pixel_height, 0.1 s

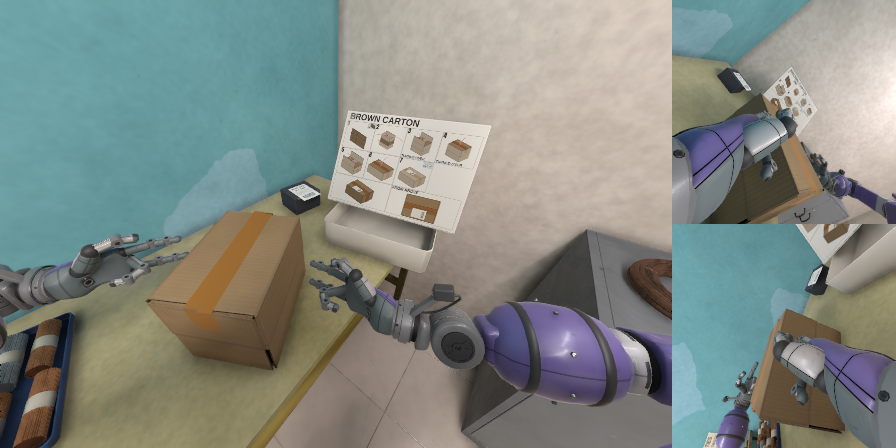R -40 322 217, -96 -14 -26, -29 26 92, 0, tips 54 91 67, 27 143 97, 6 33 82, -18 145 98. L -338 304 245, 92 2 -38, -38 -7 -92, 0, tips 55 -91 68, 27 -143 97, 6 -33 83, -17 -145 98. Base. Camera 505, 0 60 80, 100 0 0

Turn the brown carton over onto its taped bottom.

R306292197487504499500t499500500i500500500m500500501r500499499 L136285181496498498500t499500500i500499499m500500500r500501500 B500500500
